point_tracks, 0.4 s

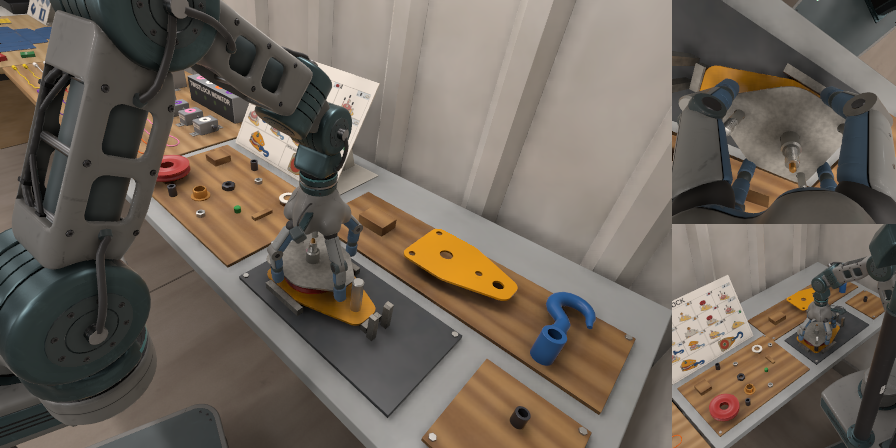R -36 67 715, -5 79 61, -49 -55 68, 153, tips 0 -87 158, 74 0 158, 0 86 158, -73 0 158. Base. Camera 540, 5 -80 -60
0: (316.8, 205.8, 0.643)
1: (339.1, 291.2, 0.657)
2: (295.3, 233.0, 0.774)
3: (0.000, -0.087, 0.158)
4: (0.074, 0.000, 0.158)
5: (0.000, 0.086, 0.158)
6: (-0.073, 0.000, 0.158)
base: (0.000, 0.000, 0.000)

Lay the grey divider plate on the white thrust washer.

0: (316.2, 209.2, 0.647)
1: (336.3, 291.0, 0.666)
2: (296.5, 237.7, 0.774)
3: (-0.001, -0.073, 0.162)
4: (0.050, 0.001, 0.159)
5: (-0.005, 0.060, 0.162)
6: (-0.045, 0.001, 0.158)
